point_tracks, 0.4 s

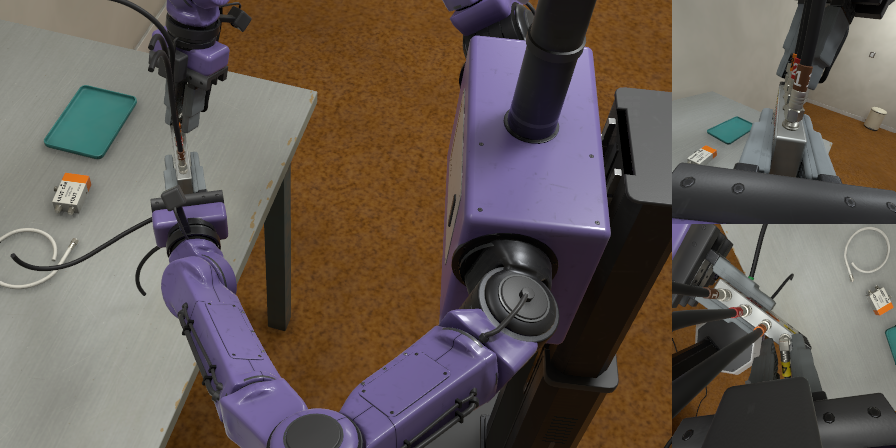R -214 -148 1258, -20 78 60, -86 -44 28, 18. L -214 -81 1261, -20 -77 61, 98 -13 16, 24. Camera 2049, 4 -63 -78
0: (190.1, 39.4, 1.186)
1: (192.3, 122.2, 1.252)
2: (170.6, 111.4, 1.263)
10: (190.6, 231.4, 1.188)
11: (197.5, 163.0, 1.265)
12: (165.8, 166.9, 1.258)

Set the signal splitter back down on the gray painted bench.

0: (161.9, 35.3, 1.189)
1: (188.0, 113.2, 1.263)
2: (161.2, 117.6, 1.256)
10: (190.2, 230.6, 1.189)
11: (188.8, 163.3, 1.264)
12: (174.1, 165.1, 1.261)
